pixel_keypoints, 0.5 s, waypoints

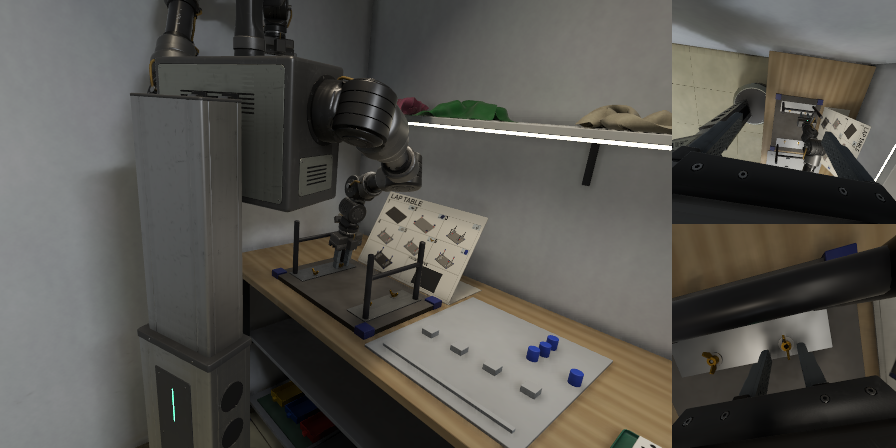R 18 139 1392, -17 89 42, 78 -13 61, 36. L -197 -463 1260, -7 96 28, 83 -10 55, 110. Base. Camera 573, 6 -96 -29

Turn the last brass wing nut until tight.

R502514484490562484503558484 L439222499 B500500500
